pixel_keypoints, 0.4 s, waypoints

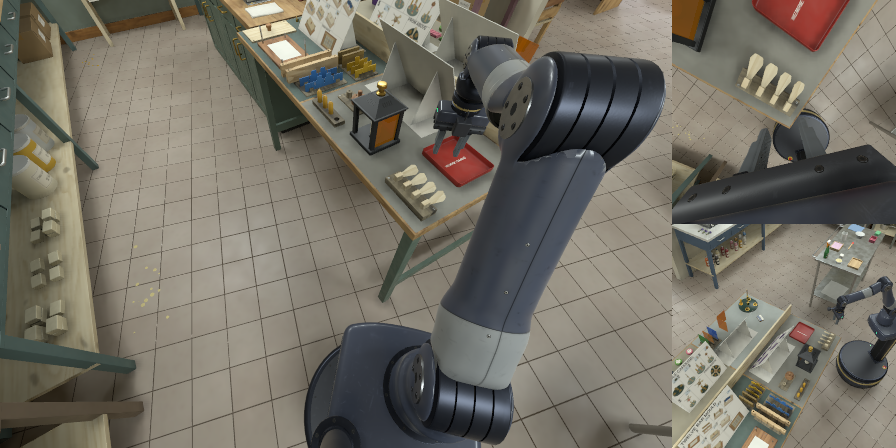R 284 -191 705, 0 54 84, 98 17 -10, 40. Base. Camera 1590, 0 -54 -84

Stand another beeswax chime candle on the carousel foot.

R627326500 B471530501
